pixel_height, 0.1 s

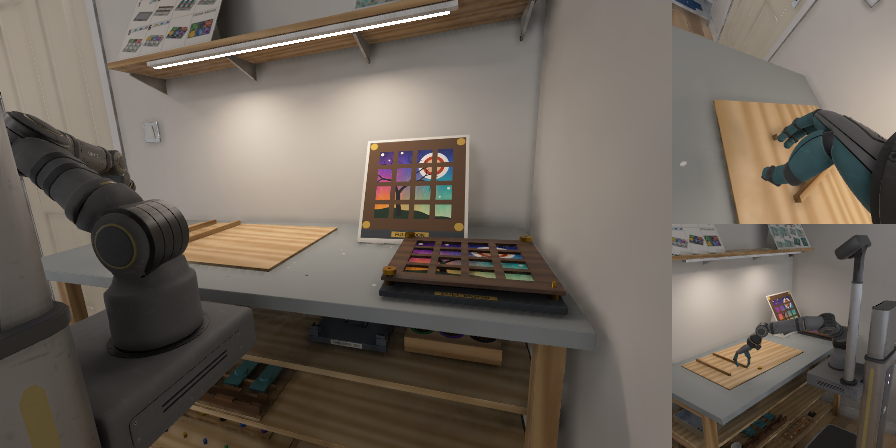R -615 189 966, 1 100 0, -18 0 98, 39, tips 12 13 105, 18 65 105, 3 65 105. Base. Camera 273, -1 22 98, 100 6 0

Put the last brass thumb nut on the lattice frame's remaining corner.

R133225084t500500500i500500500m500500500 B500447501
